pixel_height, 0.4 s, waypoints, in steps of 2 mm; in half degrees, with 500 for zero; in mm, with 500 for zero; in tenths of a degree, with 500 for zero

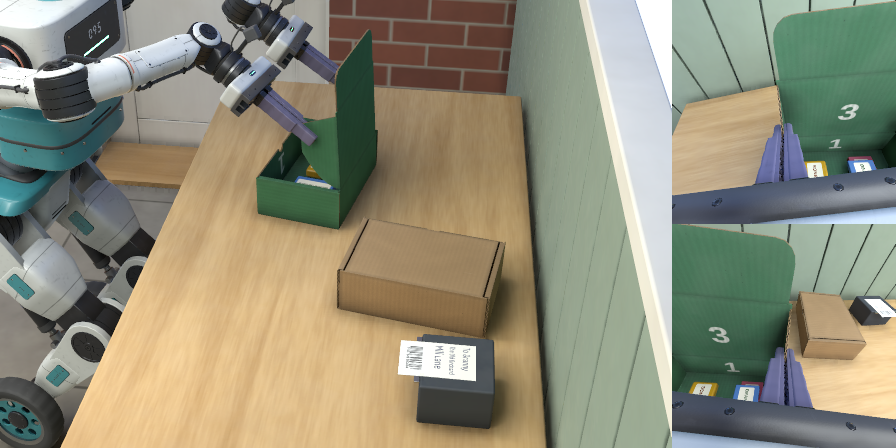R -37 904 1598, 77 55 -32, -38 1 -92, 2. L 32 903 1807, 81 56 -19, -23 -1 -97, 2. Base. Camera 1869, 1 57 82, 100 -1 0

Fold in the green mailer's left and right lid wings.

R291153460499499487498 L331098463492501489498 B501500500
